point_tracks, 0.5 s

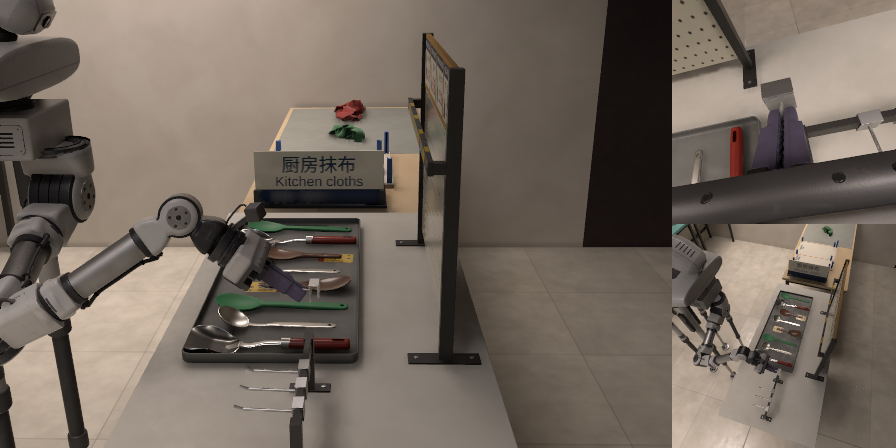R -63 110 1215, 82 56 16, -4 33 -94, 3. Base. Camera 686, -1 -94 -34
0: (234.6, 250.1, 1.196)
1: (297.1, 287.7, 1.226)
2: (295.8, 293.7, 1.204)
base: (0.000, 0.000, 0.000)

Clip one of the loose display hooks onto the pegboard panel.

0: (260.9, 183.9, 1.295)
1: (318.1, 220.4, 1.324)
2: (317.4, 224.1, 1.305)
